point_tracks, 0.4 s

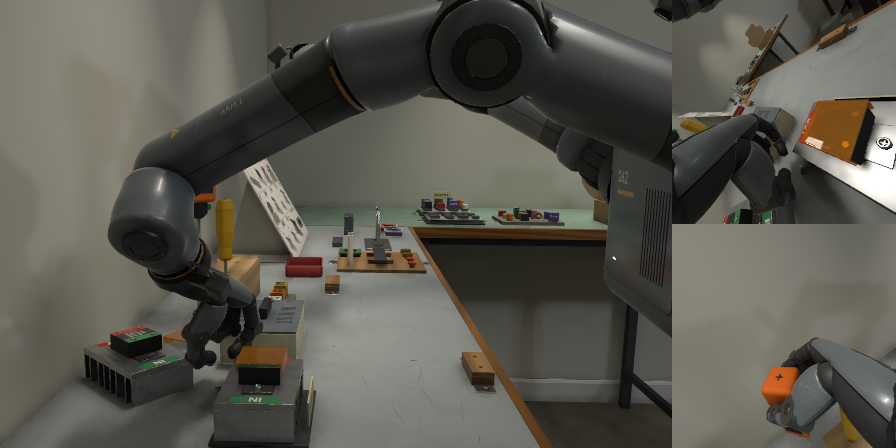R -217 -110 917, -58 65 -48, -71 -13 69, 36, tips 17 16 124, 25 68 124, 6 69 124, -15 69 121. L -141 162 725, -16 94 31, -52 18 -84, 7, tips 17 -30 108, 25 -63 109, 6 -44 75, -13 -40 67. Base. Camera 1160, 1 -99 -15
0: (243.6, 106.1, 0.974)
1: (201.8, 151.3, 0.897)
2: (181.8, 149.7, 0.936)
3: (0.017, 0.016, 0.124)
4: (0.025, 0.068, 0.124)
5: (0.006, 0.069, 0.124)
6: (-0.015, 0.069, 0.121)
10: (228.0, 266.6, 0.689)
11: (209.6, 362.5, 0.714)
12: (225.0, 354.1, 0.737)
13: (0.017, -0.030, 0.108)
14: (0.025, -0.063, 0.109)
15: (0.006, -0.044, 0.075)
16: (-0.013, -0.040, 0.067)
base: (0.000, 0.000, 0.000)

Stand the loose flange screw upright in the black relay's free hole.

0: (243.8, 105.4, 0.974)
1: (199.3, 150.5, 0.902)
2: (184.6, 149.3, 0.931)
3: (0.021, 0.057, 0.111)
4: (0.024, 0.048, 0.117)
5: (0.006, 0.055, 0.119)
6: (-0.016, 0.064, 0.120)
10: (228.4, 279.8, 0.691)
11: (210.4, 374.9, 0.717)
12: (225.7, 366.1, 0.739)
